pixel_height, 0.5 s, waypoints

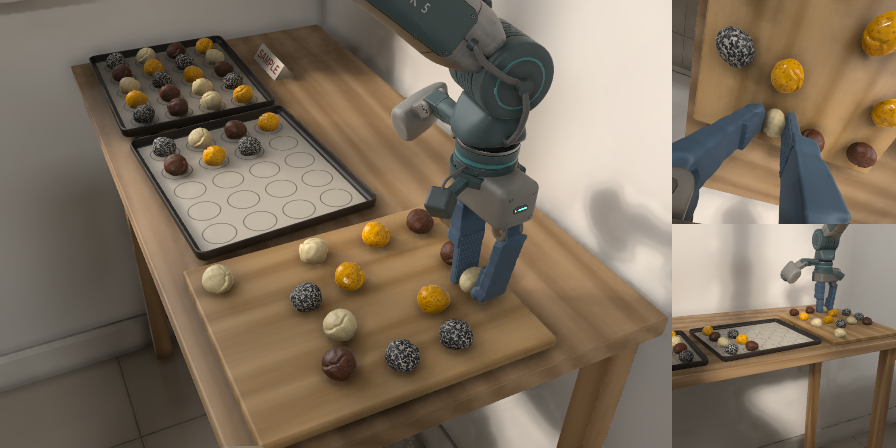R 149 526 620, -1 100 -1, -49 0 87, 26. Camera 555, 0 59 80, 100 0 0

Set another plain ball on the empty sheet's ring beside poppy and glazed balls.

R446217081500500500496
